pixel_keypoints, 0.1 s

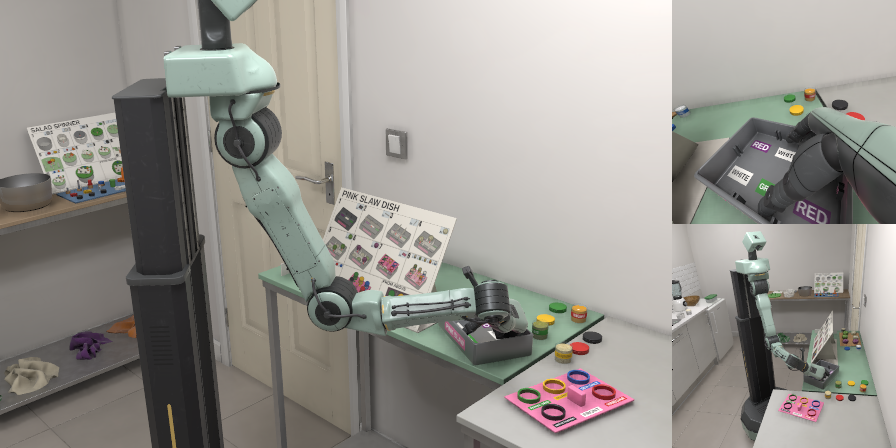R 361 251 1829, -31 51 80, 91 -9 40, 67, tips 21 -1 151, 19 119 150, 8 52 90, -13 49 79. Base. Camera 891, -4 -94 -33

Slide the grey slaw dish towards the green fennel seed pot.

R673622502624664489666647508t496456479i502538480m500500500r500500500 B500500500
